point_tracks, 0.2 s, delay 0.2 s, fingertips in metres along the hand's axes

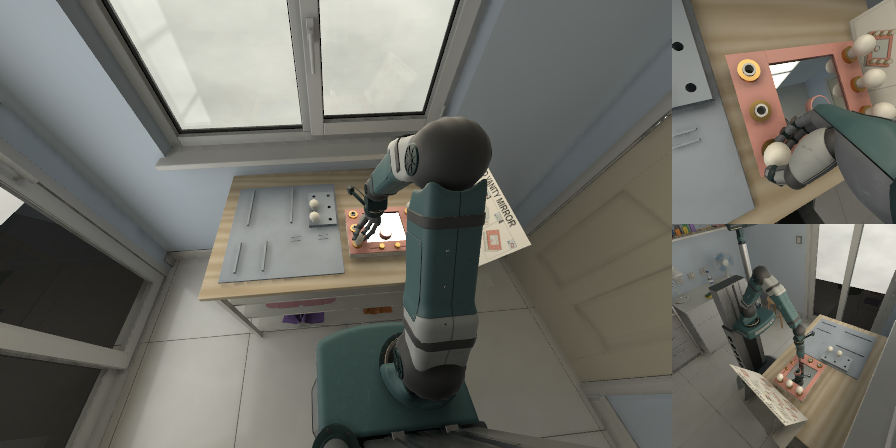R 85 47 833, -49 77 41, 65 0 76, 33, tips 16 23 124, 24 71 125, 6 71 125. Base. Head -5 52. Camera 1528, 0 -62 -79
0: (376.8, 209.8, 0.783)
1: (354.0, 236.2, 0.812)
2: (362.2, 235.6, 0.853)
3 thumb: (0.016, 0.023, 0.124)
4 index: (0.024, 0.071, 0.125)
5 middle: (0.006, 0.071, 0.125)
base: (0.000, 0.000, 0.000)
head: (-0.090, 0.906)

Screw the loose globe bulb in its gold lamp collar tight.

0: (382.2, 225.2, 0.742)
1: (354.4, 233.7, 0.825)
2: (362.0, 239.2, 0.837)
3 thumb: (0.016, 0.039, 0.120)
4 index: (0.023, 0.063, 0.124)
5 middle: (0.006, 0.064, 0.123)
